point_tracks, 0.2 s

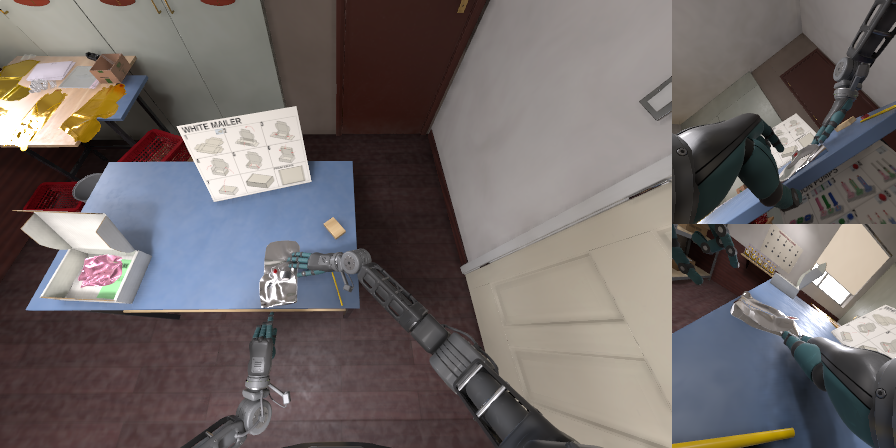R -78 178 856, -19 40 90, -96 -26 -9, 31, tips 56 104 75, 26 144 96, 4 156 98, -18 145 97. L -201 320 717, 0 -47 89, -1 89 47, 40, tips 15 -9 124, 15 -84 125, 6 -44 74, -10 -40 66. Base. Head 0 64. Camera 1593, 0 -44 -90
0: (318.7, 262.0, 0.749)
1: (321.2, 271.1, 0.859)
2: (308.2, 267.8, 0.854)
3: (0.056, 0.104, 0.075)
4: (0.026, 0.144, 0.096)
5: (0.004, 0.156, 0.098)
6: (-0.018, 0.145, 0.097)
10: (261.1, 360.8, 0.611)
11: (273.2, 329.2, 0.731)
12: (270.9, 316.4, 0.703)
13: (0.015, -0.009, 0.124)
14: (0.015, -0.084, 0.125)
15: (0.006, -0.044, 0.074)
16: (-0.010, -0.040, 0.066)
base: (0.000, 0.000, 0.000)
head: (-0.001, 1.115)

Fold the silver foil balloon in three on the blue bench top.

0: (318.7, 270.9, 0.737)
1: (321.3, 279.3, 0.846)
2: (309.1, 275.9, 0.844)
4: (0.027, 0.143, 0.097)
5: (0.005, 0.151, 0.105)
6: (-0.017, 0.144, 0.099)
10: (264.4, 354.5, 0.638)
11: (275.2, 322.5, 0.756)
12: (272.7, 311.2, 0.724)
13: (0.015, -0.008, 0.124)
